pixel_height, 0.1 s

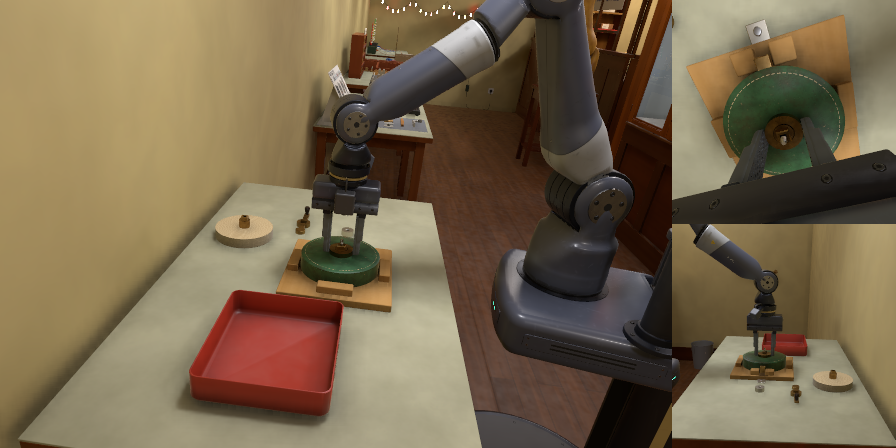R 40 380 748, 0 100 0, 100 0 -10, 41. Base. Camera 440, 3 41 91, 100 -8 0

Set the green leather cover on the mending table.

R341235078500500500490
